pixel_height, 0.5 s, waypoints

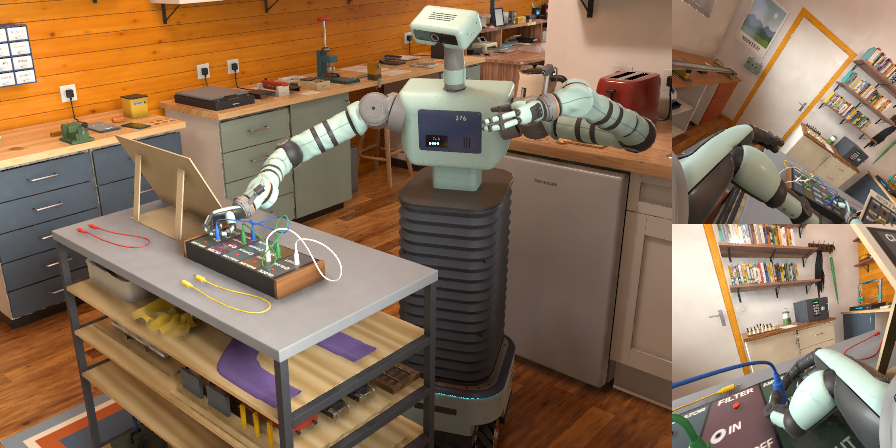R -337 688 1752, -9 52 -85, -99 -14 1, 1, tips 19 28 91, 16 46 92, 6 38 53. L 343 368 1639, -91 18 38, 36 -13 92, 81, tips 13 10 103, 18 -89 104, 3 -89 105. Base. Camera 748, -1 35 94, 100 4 0

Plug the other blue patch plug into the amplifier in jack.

R216241046501500499499t498519487i504482486m500500500 L490116380500500500500 B500500500
